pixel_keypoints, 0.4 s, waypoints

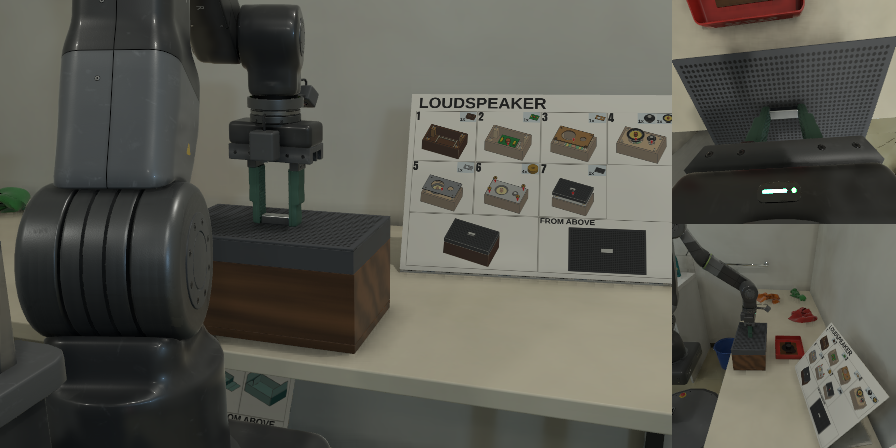R -76 -12 966, -1 96 27, 94 9 -32, 39. Base. Camera 381, -1 -97 -26

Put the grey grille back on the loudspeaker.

R440347500414481503468489497 B501500500
